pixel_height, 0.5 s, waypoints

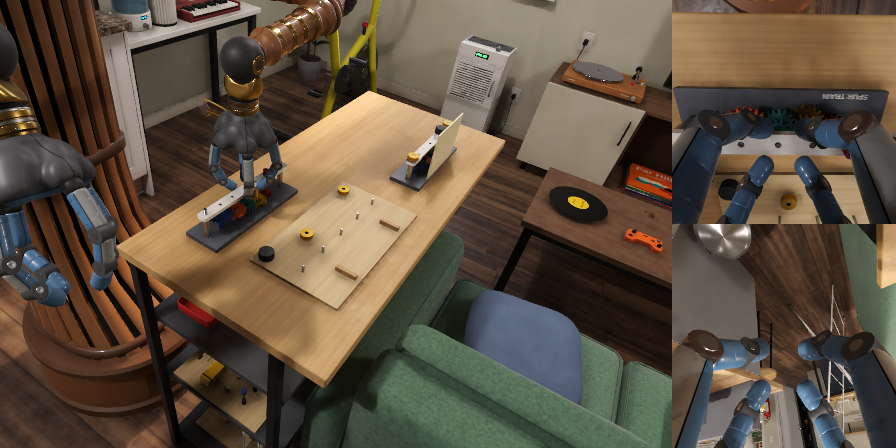R -271 455 397, 38 82 -43, 85 -49 -19, 49, tips 0 -35 179, 34 0 179, 0 34 179, -34 0 179. L -134 617 860, 1 100 1, -23 0 97, 41, tips 0 29 179, 29 1 178, -2 -32 179, -33 -2 179. Camera 703, 7 64 77, 99 -11 0

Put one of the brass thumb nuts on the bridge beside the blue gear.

R077278249500500500499i501500500m500500500r500500500 L260174125488476493508t500505500i505499501m502498500r498502500
